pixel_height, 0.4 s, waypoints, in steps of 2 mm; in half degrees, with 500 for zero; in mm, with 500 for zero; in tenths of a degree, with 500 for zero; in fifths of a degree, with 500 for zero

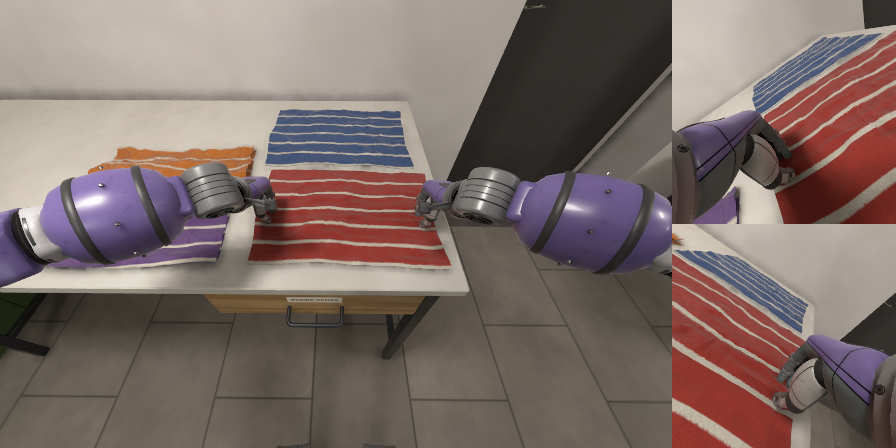R 200 465 383, -5 100 5, 3 -5 100, 15, tips 15 31 125, 21 61 126, 4 62 125, -13 60 122. L -158 465 395, 5 100 6, -3 6 -100, 14, tips 15 -32 124, 21 -61 125, 4 -61 126, -12 -59 122. Base. Head 0 52. Camera 1281, 0 79 62, 100 0 0

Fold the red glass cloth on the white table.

R421217406501500499486t500506500i500490500m500492500r500491500 L268214406500500500487t500495500i500509500m500509500r500509500 B500500500 E500501
